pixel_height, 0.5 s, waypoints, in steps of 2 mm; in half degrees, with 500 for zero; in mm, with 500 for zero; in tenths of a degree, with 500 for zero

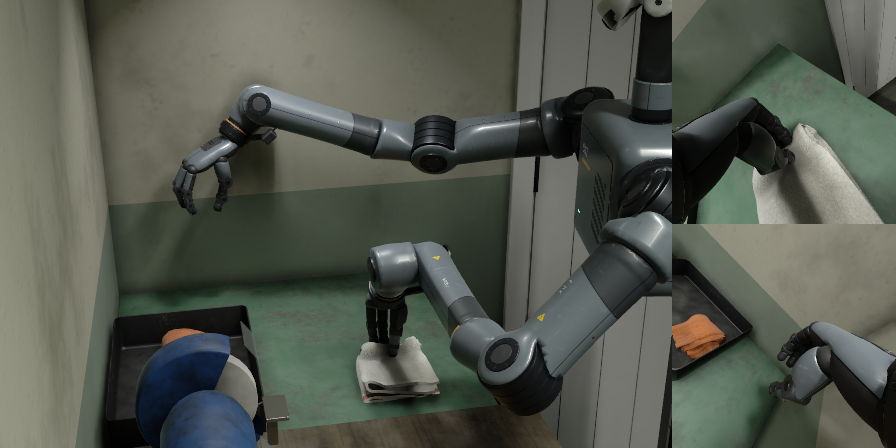R -268 657 1716, -9 100 -4, -91 -10 -40, 35, tips 17 21 124, 26 73 125, 6 73 125, -15 73 121. L 85 859 1510, 1 100 -8, 12 -8 -99, 7, tips 16 -33 124, 24 -56 125, 6 -57 126, -13 -51 122. Base. Camera 1732, -1 38 93, 100 2 0

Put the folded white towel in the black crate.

R204204537500502499501t500500500i500501500r500500500 L392338447500501500493t506462482i498524489m500516493r501506497 B500500500
